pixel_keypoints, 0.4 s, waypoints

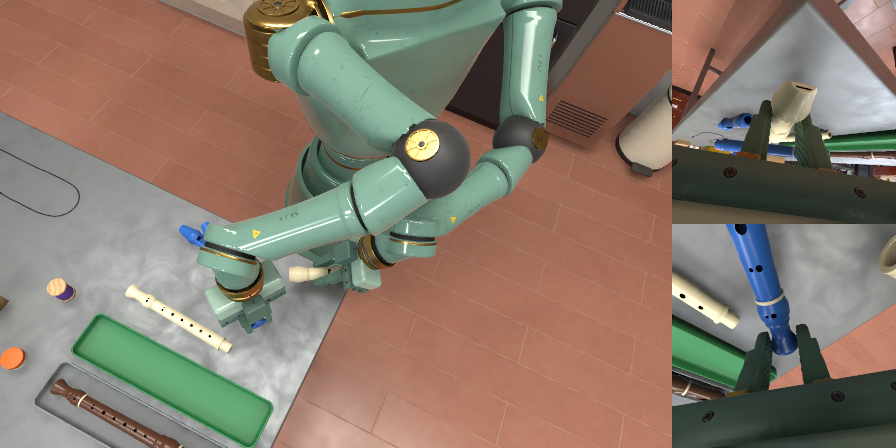R -136 166 778, 4 62 78, 85 -43 30, 25. L -27 91 839, -71 35 62, 7 90 -43, 23. Camera 852, 9 -44 -89

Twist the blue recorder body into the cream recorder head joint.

R382565513384624515395625500 L533540500485579506484564494
